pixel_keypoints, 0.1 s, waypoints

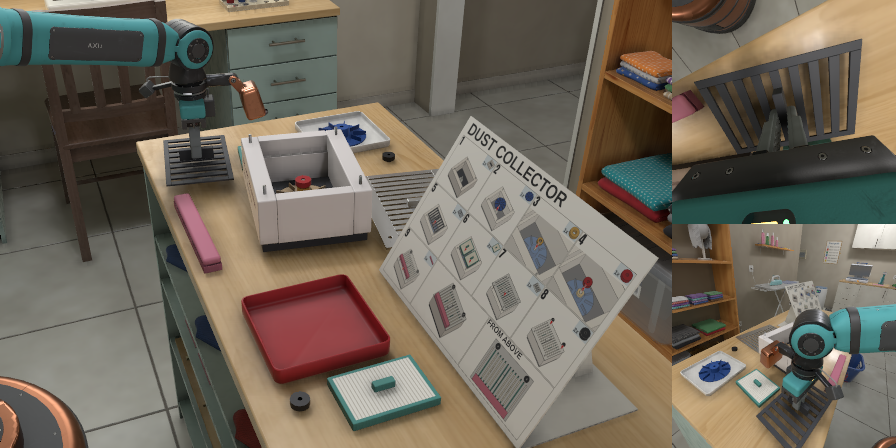R -288 -152 1589, -1 85 53, -21 -52 82, 11. Camera 775, 1 -84 -54

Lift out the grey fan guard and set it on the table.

R356324508362407511361400505
